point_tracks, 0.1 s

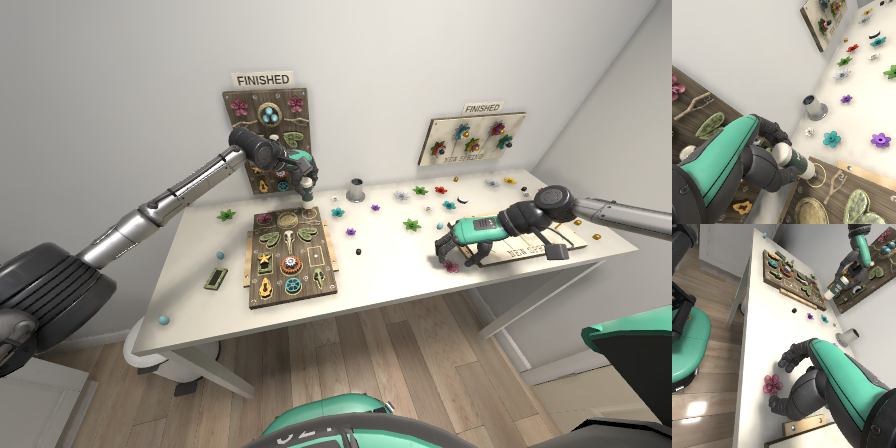R 300 90 561, -2 71 71, -96 -21 18, 45, tips 15 17 124, 24 77 125, 6 77 125, -10 40 66, -21 39 60. L -82 -105 621, 7 57 82, -46 74 -48, 28, tips 15 -25 125, 24 -68 125, 6 -68 125, -10 -43 56, -22 -42 51. Base. Head -12 42. Camera 498, 1 -69 -72
0: (477.5, 225.3, 0.476)
1: (468.7, 261.9, 0.555)
2: (441.4, 255.7, 0.566)
3: (0.015, 0.017, 0.124)
4: (0.024, 0.077, 0.125)
5: (0.006, 0.077, 0.125)
6: (-0.010, 0.040, 0.066)
7: (-0.021, 0.039, 0.060)
10: (296.2, 148.6, 0.523)
11: (300.7, 190.9, 0.610)
12: (309.8, 179.4, 0.633)
13: (0.015, -0.025, 0.125)
14: (0.024, -0.068, 0.125)
15: (0.006, -0.068, 0.125)
16: (-0.010, -0.043, 0.056)
17: (-0.022, -0.042, 0.051)
base: (0.000, 0.000, 0.000)
head: (-0.210, 0.736)

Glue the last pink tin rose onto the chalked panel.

0: (477.6, 225.2, 0.475)
1: (468.7, 261.9, 0.555)
2: (441.4, 255.7, 0.566)
3: (0.015, 0.016, 0.124)
6: (-0.010, 0.040, 0.065)
7: (-0.021, 0.039, 0.059)
10: (295.9, 145.3, 0.516)
11: (301.9, 186.7, 0.607)
12: (308.2, 178.8, 0.622)
13: (0.016, -0.033, 0.123)
14: (0.023, -0.065, 0.125)
15: (0.006, -0.064, 0.123)
16: (-0.010, -0.043, 0.055)
17: (-0.021, -0.041, 0.052)
head: (-0.210, 0.734)
